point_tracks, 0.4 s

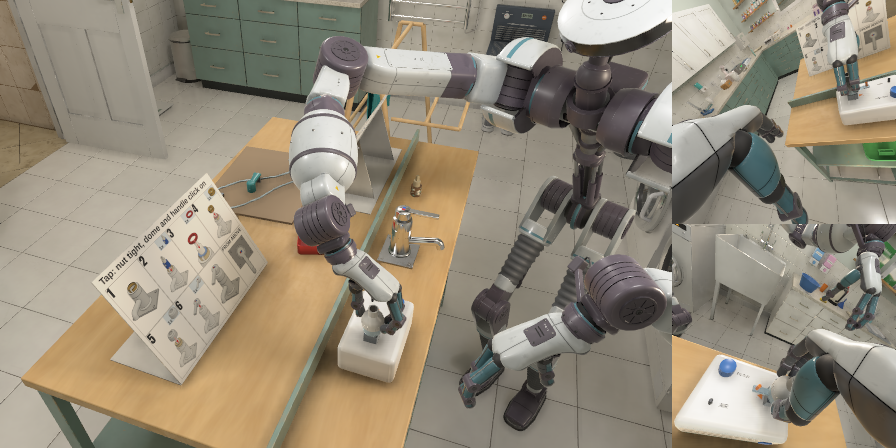R 81 194 1096, -1 77 63, 84 35 -41, 41, tips 21 26 154, 34 85 155, 9 90 154. L 289 269 872, 0 79 62, 98 -11 14, 119, tips 22 14 152, 30 -130 154, 6 -130 154. Base. Camera 985, 0 -78 -62
0: (376.6, 274.7, 1.020)
1: (360.7, 309.1, 1.108)
2: (386.0, 321.2, 1.083)
3: (0.021, 0.026, 0.154)
4: (0.034, 0.085, 0.155)
5: (0.009, 0.090, 0.154)
10: (523.1, 337.0, 0.798)
11: (545.3, 377.2, 0.881)
12: (467.7, 389.7, 0.862)
13: (0.022, 0.014, 0.152)
14: (0.030, -0.130, 0.154)
15: (0.006, -0.130, 0.154)
base: (0.000, 0.000, 0.000)

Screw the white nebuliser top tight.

0: (376.6, 274.8, 1.020)
1: (357.8, 307.8, 1.112)
2: (389.2, 322.8, 1.080)
3: (0.020, 0.018, 0.153)
4: (0.034, 0.096, 0.155)
5: (0.009, 0.099, 0.154)
10: (522.9, 337.1, 0.798)
11: (545.2, 377.3, 0.882)
12: (467.6, 389.8, 0.862)
